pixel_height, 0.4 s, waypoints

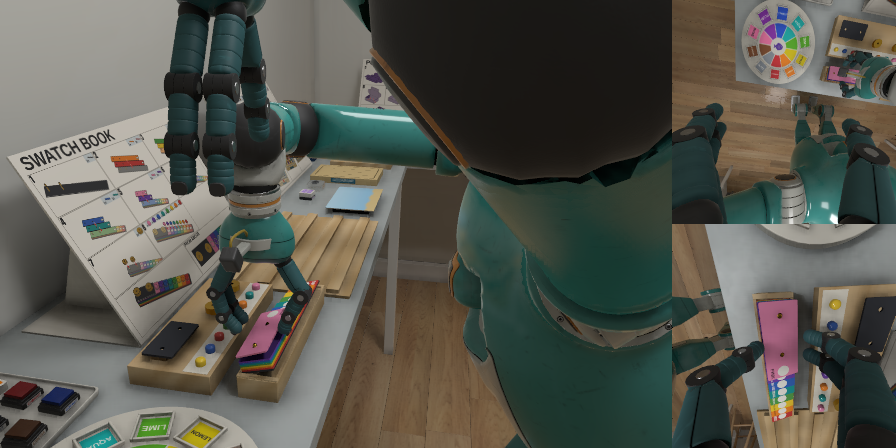R -93 354 580, 0 100 0, -98 0 19, 42, tips 0 -31 145, 12 29 146, -12 29 146. L -73 85 381, 0 100 0, 10 0 100, 126, tips 0 75 145, 12 -74 147, -12 -74 147. Base. Camera 431, 0 36 93, 100 0 0

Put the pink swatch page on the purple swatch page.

R194314077500502500499t500501500i500499500m500499500 L233143346 B500500500
